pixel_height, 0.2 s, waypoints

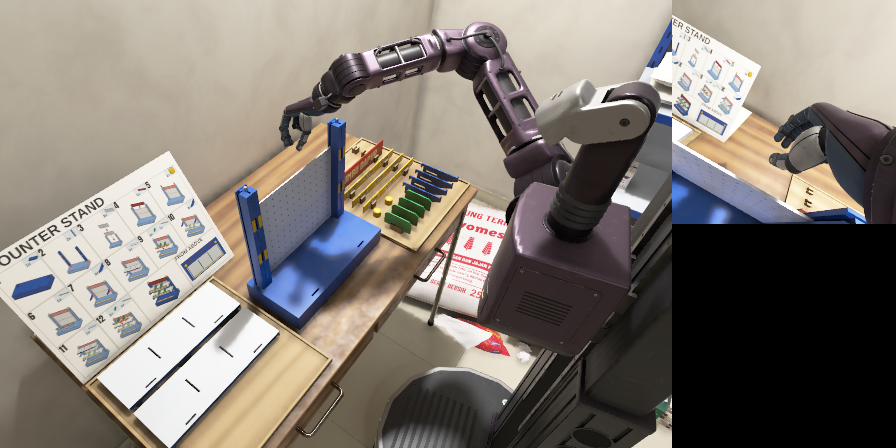R -89 573 800, -19 96 -22, -81 -3 58, 15, tips 13 25 105, 20 53 105, 5 52 105, -8 33 55, -17 33 50. Base. Camera 873, 0 72 70, 100 0 0

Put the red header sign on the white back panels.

R298130295500501499501t500499499i500500500m500500500r500500499l500500500
